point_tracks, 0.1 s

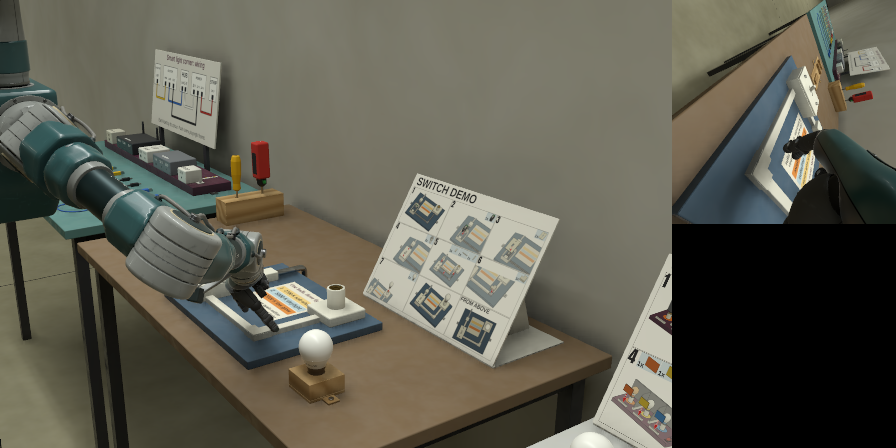R -146 175 1516, 42 76 50, -50 -26 82, 96, tips 15 -12 123, 23 106 124, 6 106 125, -10 40 66, -21 39 60. Base. Camera 688, -1 -95 -31
0: (228.4, 268.5, 1.456)
1: (272.2, 325.2, 1.468)
2: (246.5, 303.7, 1.564)
3: (0.015, -0.012, 0.123)
4: (0.023, 0.106, 0.124)
5: (0.006, 0.106, 0.125)
6: (-0.010, 0.040, 0.066)
7: (-0.021, 0.039, 0.060)
base: (0.000, 0.000, 0.000)

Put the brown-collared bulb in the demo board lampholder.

0: (229.3, 267.0, 1.449)
1: (273.6, 323.3, 1.462)
2: (247.7, 302.5, 1.556)
3: (0.015, -0.002, 0.124)
4: (0.023, 0.101, 0.125)
5: (0.006, 0.100, 0.125)
